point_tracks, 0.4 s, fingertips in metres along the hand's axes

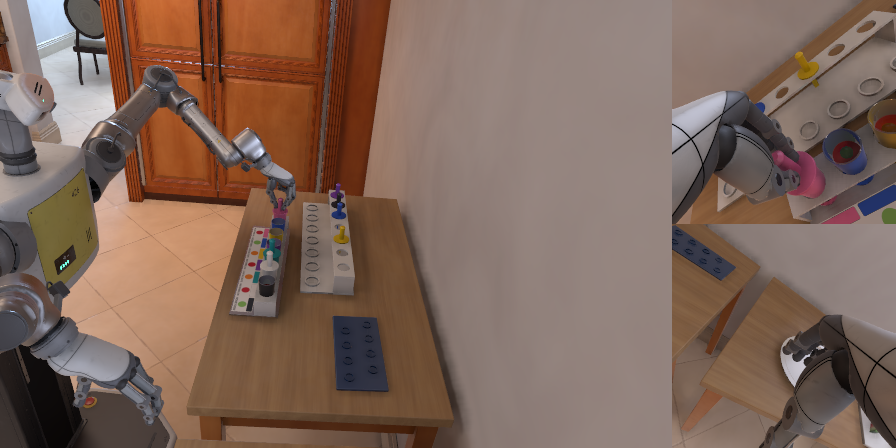R -355 288 778, -10 85 52, 99 11 0, 104, tips 9 -10 133, 25 112 135, 7 113 135, -11 113 131. L -183 -64 1586, -7 86 51, -100 -6 -4, 7, tips 16 -35 134, 25 -58 136, 7 -57 135, -12 -46 60. Base. Camera 908, 10 -85 -52
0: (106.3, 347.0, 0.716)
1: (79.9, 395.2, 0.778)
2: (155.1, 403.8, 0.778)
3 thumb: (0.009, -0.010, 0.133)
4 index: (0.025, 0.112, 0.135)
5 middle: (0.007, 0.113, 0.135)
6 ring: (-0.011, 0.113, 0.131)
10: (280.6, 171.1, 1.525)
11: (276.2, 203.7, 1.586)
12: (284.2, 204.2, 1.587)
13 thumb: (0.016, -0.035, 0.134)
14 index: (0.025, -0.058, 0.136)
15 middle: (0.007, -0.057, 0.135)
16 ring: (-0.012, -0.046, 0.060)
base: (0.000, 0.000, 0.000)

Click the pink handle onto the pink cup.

0: (106.4, 347.5, 0.716)
1: (79.9, 395.6, 0.778)
2: (155.1, 404.2, 0.778)
10: (280.2, 177.6, 1.536)
11: (276.6, 209.8, 1.597)
12: (282.6, 210.1, 1.598)
13 thumb: (0.017, -0.049, 0.130)
14 index: (0.024, -0.050, 0.133)
15 middle: (0.006, -0.051, 0.132)
